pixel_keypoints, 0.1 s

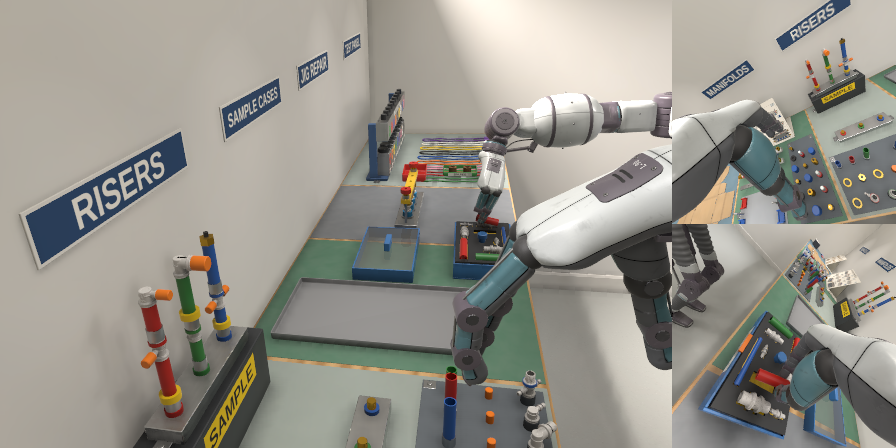R 407 -25 1473, -14 83 54, -31 48 -82, 4, tips 21 40 153, 24 75 155, 9 55 83. L 178 98 409, 6 91 42, 100 -2 -9, 119, tips 22 14 152, 30 -130 154, 6 -130 154. Base. Camera 714, -6 -91 -41

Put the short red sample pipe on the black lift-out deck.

R656430500644484498643488503t500506498i500495498m500500500 L750474501 B500500500
